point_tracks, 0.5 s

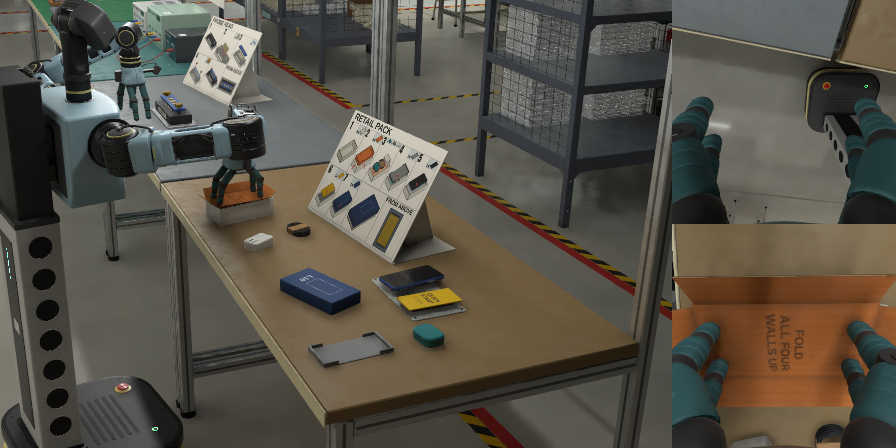R -266 -81 2576, -11 89 45, 83 -17 53, 104, tips 18 -60 131, 19 60 131, -19 61 130, -19 -60 131. L -597 -336 2830, -1 93 38, 54 32 -78, 112, tips 19 66 131, 19 -66 131, -19 -66 131, -19 66 131. Base. Camera 962, 1 -93 -38
0: (238.7, 151.7, 2.522)
1: (215.3, 196.3, 2.543)
2: (256.1, 189.2, 2.609)
3: (0.018, -0.060, 0.131)
4: (0.019, 0.060, 0.131)
5: (-0.019, 0.061, 0.130)
6: (-0.019, -0.060, 0.131)
10: (130.2, 69.2, 2.785)
11: (141.5, 114.5, 2.778)
12: (124.9, 104.3, 2.881)
13: (0.019, 0.066, 0.131)
14: (0.019, -0.066, 0.131)
15: (-0.019, -0.066, 0.131)
16: (-0.019, 0.066, 0.131)
base: (0.000, 0.000, 0.000)

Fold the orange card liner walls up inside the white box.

0: (247.5, 156.7, 2.516)
1: (217.1, 196.4, 2.541)
2: (257.4, 193.3, 2.612)
3: (0.018, -0.061, 0.131)
5: (-0.019, 0.059, 0.132)
10: (131.2, 69.3, 2.786)
11: (142.3, 114.6, 2.780)
12: (125.8, 104.3, 2.882)
